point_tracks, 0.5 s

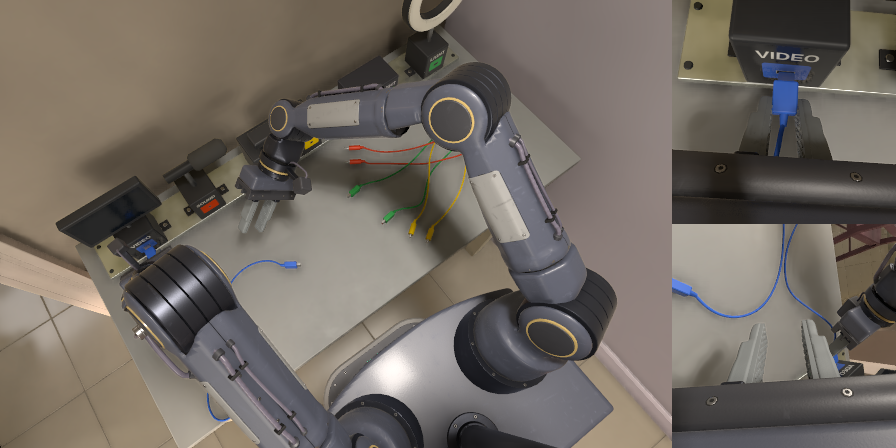R -163 2 857, -41 81 41, -67 4 -74, 30. L -394 75 952, -34 -22 92, 82 -55 17, 19. Base. Camera 954, -4 -35 -94
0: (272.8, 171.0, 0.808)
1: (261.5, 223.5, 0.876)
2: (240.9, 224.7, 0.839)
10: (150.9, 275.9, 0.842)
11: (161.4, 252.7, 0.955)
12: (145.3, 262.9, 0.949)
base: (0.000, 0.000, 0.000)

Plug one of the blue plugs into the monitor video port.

0: (273.0, 171.1, 0.808)
1: (261.5, 223.6, 0.876)
2: (241.0, 224.7, 0.839)
10: (148.6, 271.5, 0.845)
11: (155.3, 251.4, 0.957)
12: (147.2, 256.6, 0.953)
